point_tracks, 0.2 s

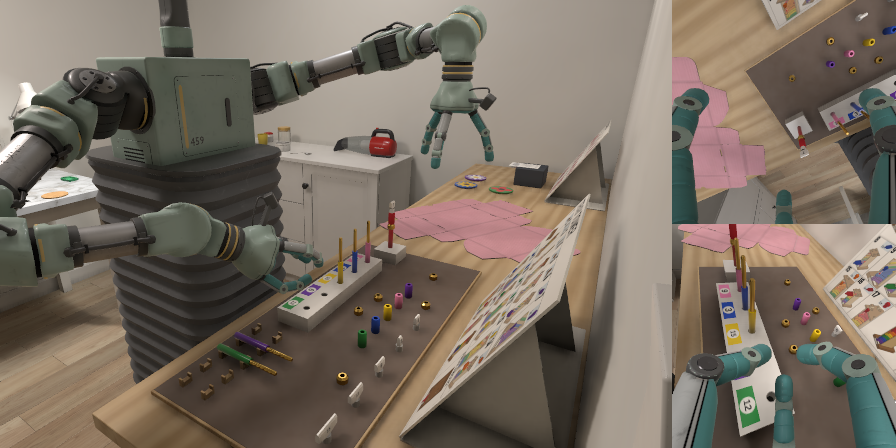R -51 78 781, 75 29 59, 36 56 -74, 28, tips 0 -22 147, 19 11 146, -19 11 146. L 240 -146 893, 0 94 35, -54 30 -78, 142, tips 0 82 147, 71 -41 147, -71 -41 147. Base. Camera 1274, 0 -94 -35
0: (250.8, 248.4, 0.710)
1: (303.4, 256.9, 0.799)
2: (311.6, 273.6, 0.763)
3: (0.000, -0.022, 0.147)
4: (0.019, 0.011, 0.146)
5: (-0.019, 0.011, 0.146)
10: (454.3, 94.9, 0.850)
11: (434.9, 161.0, 0.829)
12: (460.6, 148.0, 0.956)
13: (0.000, 0.082, 0.147)
14: (0.071, -0.041, 0.147)
15: (-0.071, -0.041, 0.147)
base: (0.000, 0.000, 0.000)

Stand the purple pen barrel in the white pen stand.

0: (247.2, 244.4, 0.695)
1: (300.1, 263.7, 0.779)
2: (303.8, 282.5, 0.742)
3: (0.000, -0.022, 0.146)
10: (454.4, 94.8, 0.850)
11: (435.0, 160.9, 0.829)
12: (460.7, 147.9, 0.956)
